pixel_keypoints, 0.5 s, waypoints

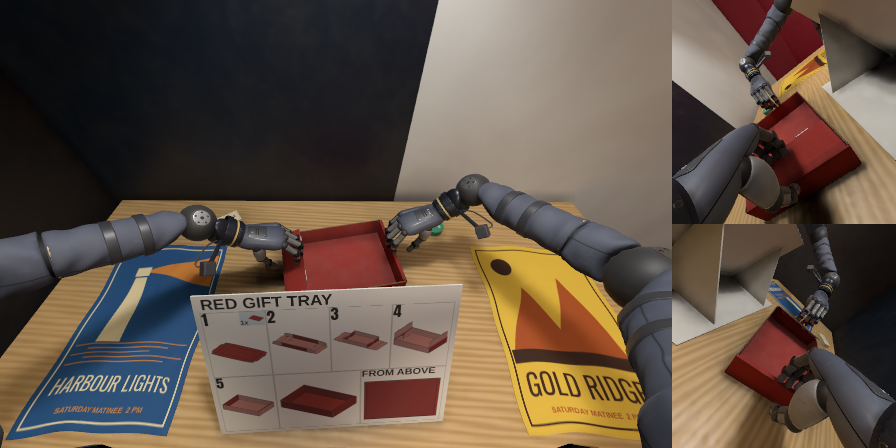R 176 64 708, -19 66 72, -97 0 -25, 32, tips 16 23 124, 21 70 126, 4 70 125, -12 70 121, -27 72 109. L -126 94 664, 25 60 76, -95 30 8, 42, tips 15 -18 124, 21 -73 125, 4 -76 125, -12 -76 121, -27 -78 110. Base. Head 0 49. Camera 1441, 0 -66 -75

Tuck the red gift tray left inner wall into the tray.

R582492511574537510554538508t500500500i500500500m500504502r500500500l500500500 L431516514439562512465550511t500500500i500495501m500498500r500500500l500501500 B500500500 E500501
